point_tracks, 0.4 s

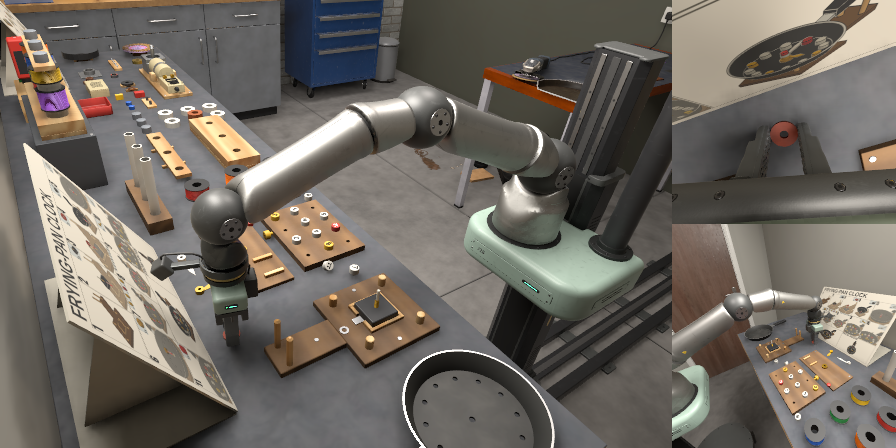R -172 173 762, -6 82 57, -31 -55 77, 28. Camera 600, 6 -82 -57
0: (224.5, 273.1, 0.694)
1: (231.9, 340.0, 0.744)
2: (227.8, 318.6, 0.781)

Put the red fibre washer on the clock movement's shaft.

0: (224.6, 269.1, 0.689)
1: (231.8, 335.5, 0.740)
2: (228.1, 316.4, 0.773)
